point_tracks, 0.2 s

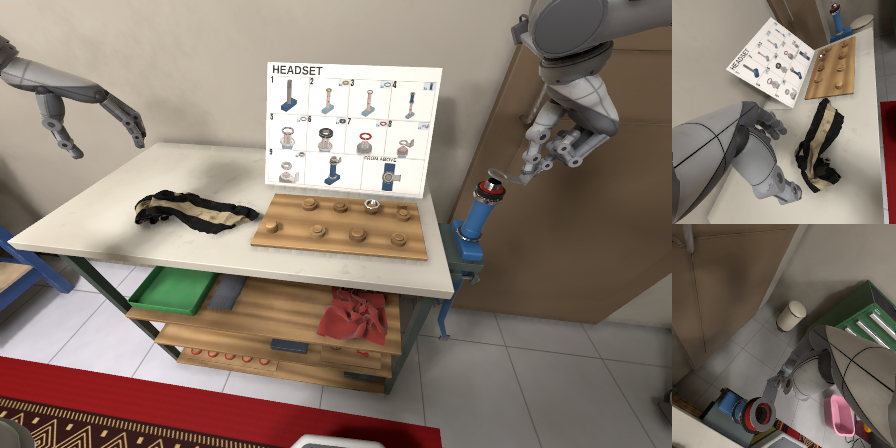R 333 -94 425, -17 72 67, 98 19 5, 0, tips 18 45 134, 18 57 135, 7 49 68, -11 47 60. L -435 -149 482, 0 74 67, -82 38 -42, 81, tips 11 -2 134, 25 -100 136, 7 -100 135, -11 -100 131. Base. Head 5 42. Camera 390, 0 -74 -67
0: (594.4, 90.3, 0.345)
1: (527.5, 165.8, 0.425)
2: (538.8, 168.1, 0.426)
3: (0.018, 0.045, 0.134)
4: (0.018, 0.057, 0.135)
5: (0.007, 0.049, 0.068)
6: (-0.011, 0.047, 0.060)
10: (60.9, 73.0, 0.401)
11: (72.9, 151.8, 0.461)
12: (137.2, 138.4, 0.504)
13: (0.011, -0.002, 0.134)
14: (0.025, -0.100, 0.136)
15: (0.007, -0.100, 0.135)
16: (-0.011, -0.100, 0.131)
base: (0.000, 0.000, 0.000)
head: (0.088, 0.732)

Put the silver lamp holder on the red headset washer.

0: (589.4, 97.6, 0.351)
1: (524.2, 170.6, 0.431)
2: (535.3, 172.9, 0.432)
3: (0.021, 0.073, 0.121)
4: (0.024, 0.029, 0.120)
10: (60.5, 72.8, 0.401)
11: (72.7, 151.7, 0.460)
12: (137.0, 138.3, 0.503)
13: (0.011, -0.001, 0.134)
14: (0.025, -0.100, 0.135)
